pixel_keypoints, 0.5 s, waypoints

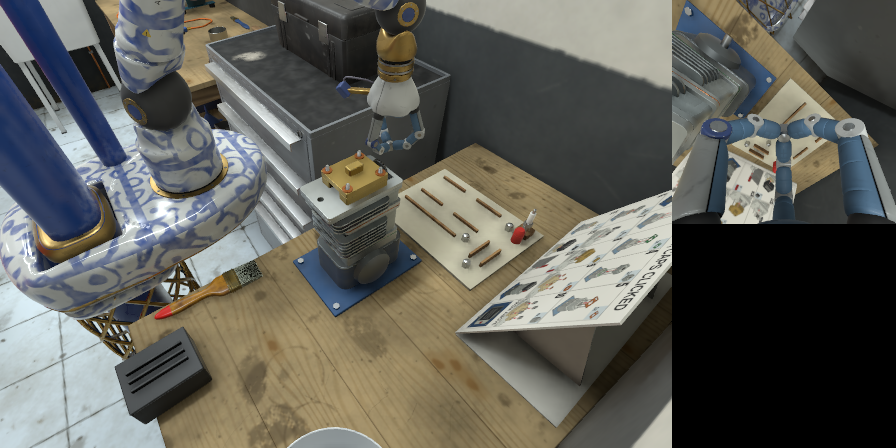R 106 -151 723, 4 67 74, 69 -55 46, 10, tips 0 -13 132, 11 6 132, -11 6 132. Base. Camera 622, -4 -68 -73

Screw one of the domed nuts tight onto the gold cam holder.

R525242293524358319523348322t500505497i492496495m508496495 B500500500
